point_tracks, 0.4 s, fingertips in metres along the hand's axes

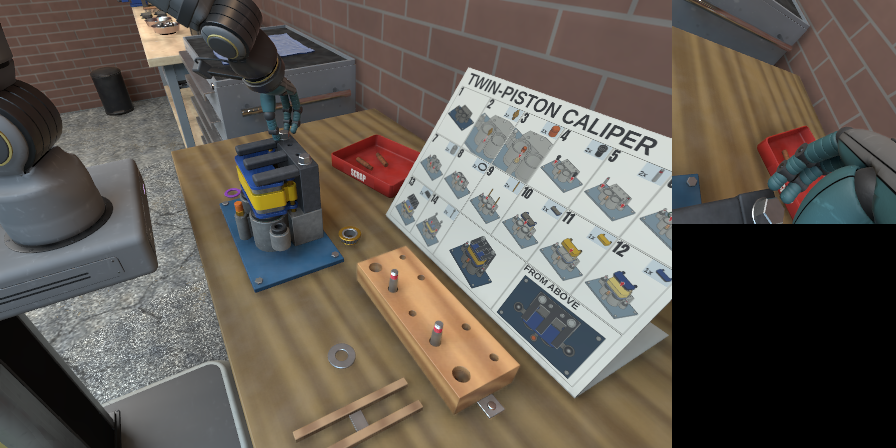R -93 -166 673, 2 79 61, 44 -56 71, 30, tips 13 18 104, 20 61 106, 5 60 105. Base. Camera 457, -3 -79 -62
0: (274.7, 59.0, 0.600)
1: (275.0, 135.6, 0.656)
2: (289.9, 124.9, 0.691)
3 thumb: (0.013, 0.018, 0.104)
4 index: (0.020, 0.061, 0.106)
5 middle: (0.005, 0.060, 0.105)
base: (0.000, 0.000, 0.000)

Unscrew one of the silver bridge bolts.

0: (274.1, 58.9, 0.598)
1: (268.8, 132.4, 0.665)
2: (295.7, 127.5, 0.679)
3 thumb: (0.013, 0.018, 0.105)
4 index: (0.021, 0.061, 0.106)
5 middle: (0.005, 0.061, 0.105)
